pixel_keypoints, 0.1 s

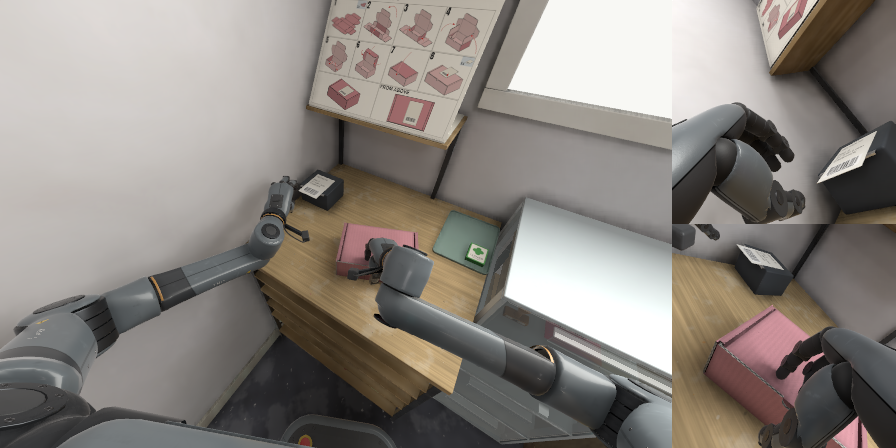R 93 113 641, -8 62 78, 4 -78 62, 33, tips 16 13 124, 27 80 125, 6 44 75, -13 41 67. L -137 -89 776, 5 -12 99, -3 99 12, 31, tips 17 -23 124, 26 -71 125, 6 -71 124, -13 -40 67. Base. Camera 1376, 0 -68 -73

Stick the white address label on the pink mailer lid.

R546525504535580499534550507t500500500i500500500m500500500r500500500 L447459513456470512456442508t500499500i500500500m500500500r500500501
